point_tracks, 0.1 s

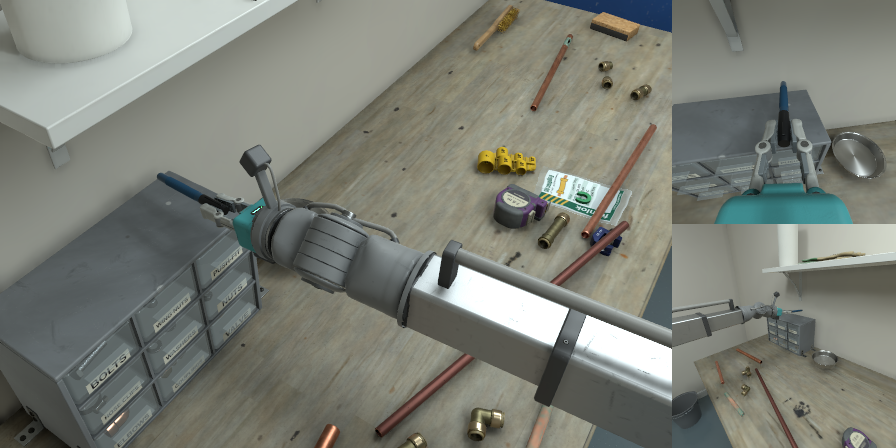R -150 -21 819, -75 -27 61, 64 -53 56, 13. Camera 837, 0 -73 -69
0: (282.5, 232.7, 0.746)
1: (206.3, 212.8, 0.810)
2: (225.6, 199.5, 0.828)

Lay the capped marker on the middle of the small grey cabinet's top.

0: (238.0, 246.2, 0.725)
1: (161.0, 221.4, 0.784)
2: (173.2, 212.3, 0.795)
